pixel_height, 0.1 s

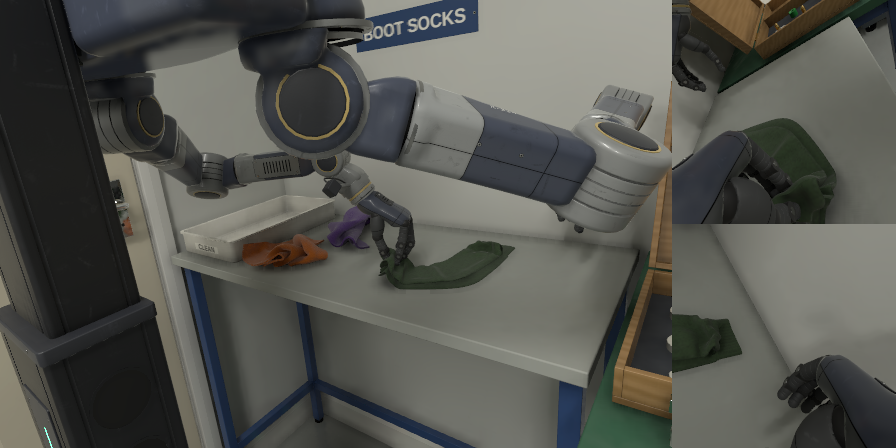R 419 287 808, 0 100 1, 9 0 100, 50, tips 15 14 125, 21 80 125, 4 79 125, -13 80 121, -28 82 109. L 80 338 837, 0 100 0, -95 0 30, 2, tips 14 -36 125, 20 -53 126, 4 -52 126, -12 -47 122, -28 -49 110. Base. Camera 384, -3 29 96, 99 11 0

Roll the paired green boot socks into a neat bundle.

R571219097t500499500i500500500l500500500 L396250061500500500498t504475490i500514494m501507497r500500500l500500500 B500500500
